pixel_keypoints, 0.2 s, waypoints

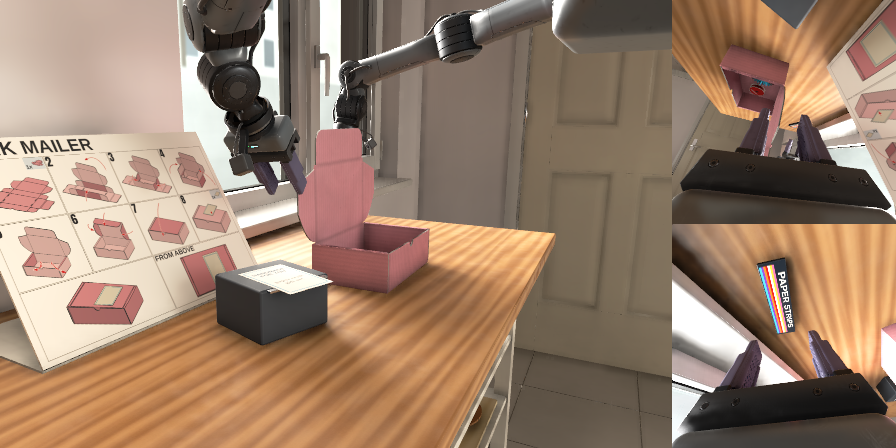R -7 -108 1396, -23 97 -1, 66 15 -74, 67. L -81 -65 853, 29 61 73, -93 -1 38, 40. Base. Camera 1034, 0 -98 -20

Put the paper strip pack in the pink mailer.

R507383503486445503507451503 L419356500433439500466437500 B500500500
